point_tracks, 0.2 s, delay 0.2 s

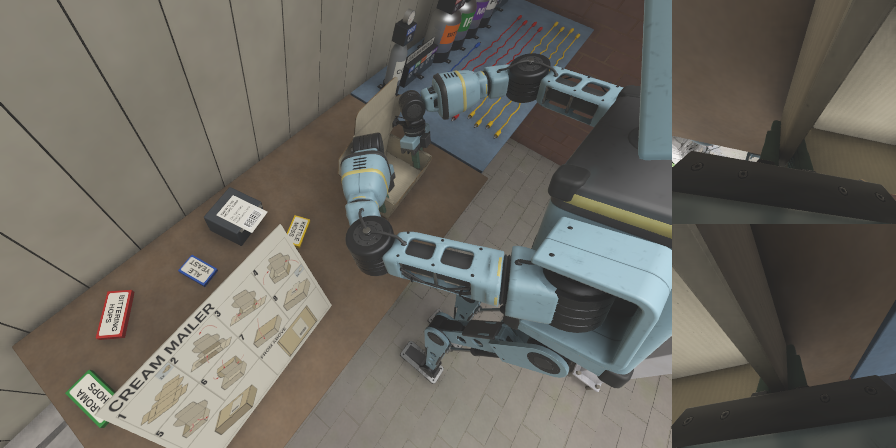R 277 -206 1119, 26 68 69, 58 -68 45, 9. L 145 -53 1000, 29 70 65, 59 -67 46, 11. Base. Camera 858, 7 -51 -86
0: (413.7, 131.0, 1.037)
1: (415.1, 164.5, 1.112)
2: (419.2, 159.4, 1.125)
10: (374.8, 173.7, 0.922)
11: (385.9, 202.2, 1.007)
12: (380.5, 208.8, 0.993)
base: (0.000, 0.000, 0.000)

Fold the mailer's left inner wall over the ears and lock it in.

0: (412.6, 132.8, 1.044)
1: (415.8, 165.9, 1.118)
2: (419.3, 161.5, 1.129)
10: (373.8, 176.7, 0.931)
11: (384.9, 205.1, 1.015)
12: (379.9, 211.2, 1.001)
